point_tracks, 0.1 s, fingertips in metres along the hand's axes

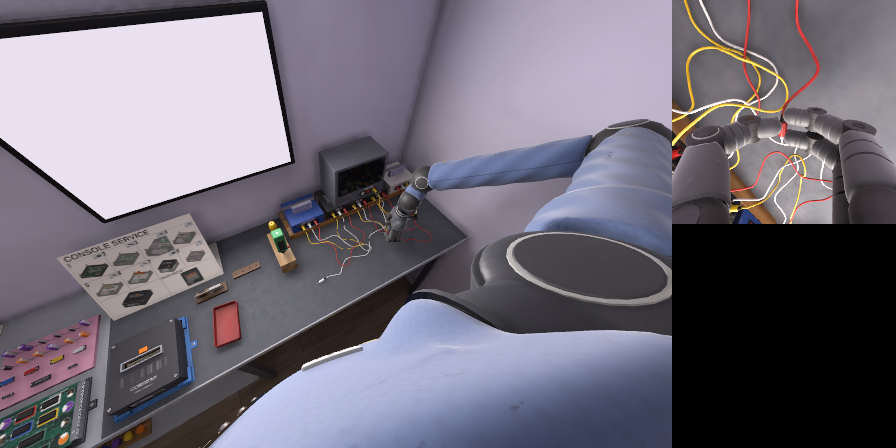R 250 41 1059, -10 49 86, 1 87 -50, 2, tips 0 -15 159, 15 9 160, -15 12 161. Base. Head -29 52. Camera 927, 0 -62 -79
0: (396.5, 218.8, 0.955)
1: (387.6, 229.7, 1.064)
2: (388.2, 233.9, 1.053)
3 thumb: (0.000, -0.015, 0.159)
4 index: (0.015, 0.009, 0.160)
5 middle: (-0.015, 0.012, 0.161)
base: (0.000, 0.000, 0.000)
head: (-0.499, 0.901)

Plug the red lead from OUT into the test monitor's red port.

0: (398.4, 211.1, 0.909)
1: (390.5, 223.2, 1.019)
2: (390.1, 227.0, 1.010)
3 thumb: (0.000, 0.004, 0.147)
4 index: (0.015, -0.005, 0.151)
5 middle: (-0.015, -0.005, 0.151)
head: (-0.501, 0.900)
